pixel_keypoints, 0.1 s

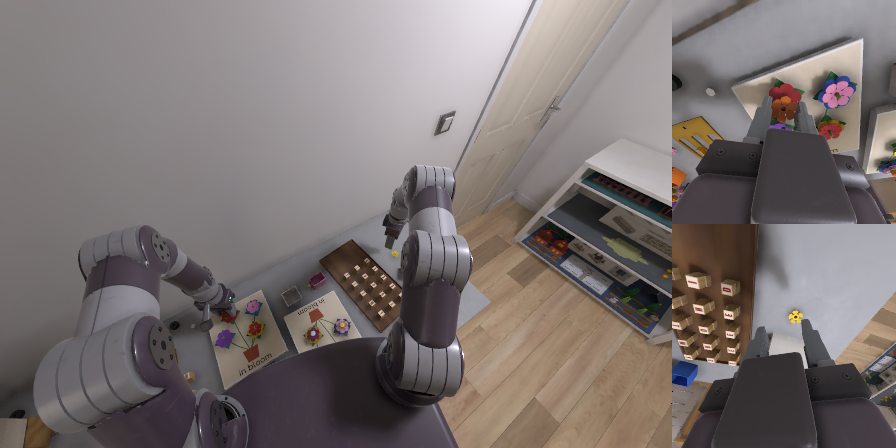R 215 64 933, -1 65 76, 48 -67 57, 49. L -362 289 796, 0 64 77, 100 -2 1, 34. Base. Head -17 50. Camera 866, 0 -64 -77

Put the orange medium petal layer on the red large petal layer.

R560492500 L376606502398628502384629502 B500500500 E501500
